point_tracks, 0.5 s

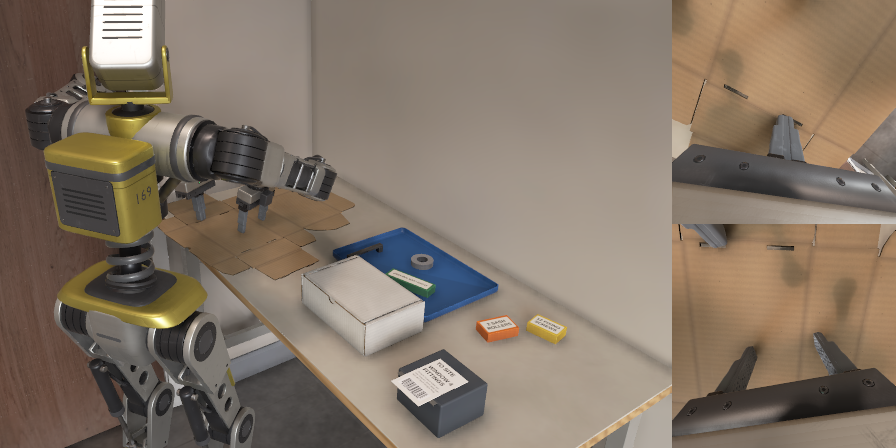R -233 -6 1863, -19 82 55, 52 -39 76, 80. L -382 -24 1897, 9 90 42, -54 40 -74, 0. Base. Camera 865, 1 -89 -46
0: (256.5, 184.1, 1.797)
1: (239.6, 227.8, 1.825)
2: (261.9, 213.9, 1.901)
10: (192.4, 174.8, 1.846)
11: (197.5, 215.8, 1.889)
12: (202.3, 213.1, 1.904)
base: (0.000, 0.000, 0.000)

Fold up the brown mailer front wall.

0: (256.0, 184.3, 1.801)
1: (239.9, 228.4, 1.826)
2: (260.2, 214.0, 1.905)
10: (189.4, 178.3, 1.837)
11: (194.7, 219.5, 1.879)
12: (199.1, 216.7, 1.895)
